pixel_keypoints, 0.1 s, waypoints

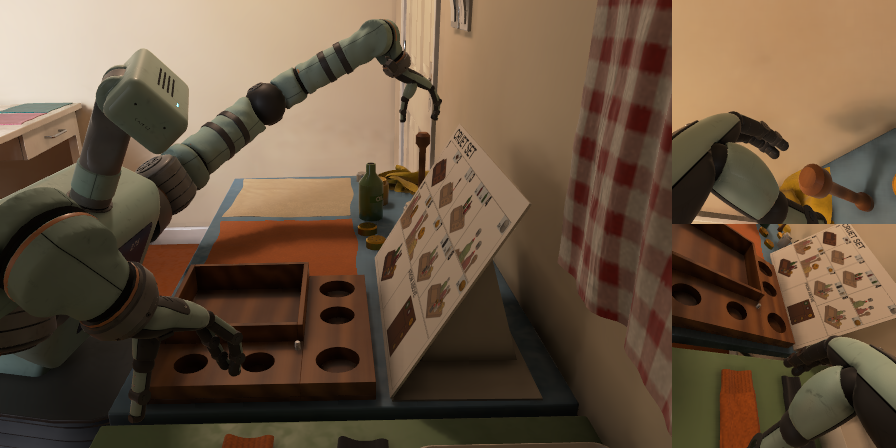R -143 153 547, 2 93 36, 69 -28 67, 81, tips 13 -10 103, 18 89 104, 3 90 105. L 192 -249 1330, 2 93 37, -96 12 -26, 66, tips 13 0 105, 18 -78 105, 4 -79 105. Base. Camera 482, -2 -93 -37

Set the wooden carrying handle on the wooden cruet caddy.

R332571499301779500392704499t500500500i500500500m500500500 L585267502567347503599344501t500499500i500501500m500502500 B500500500
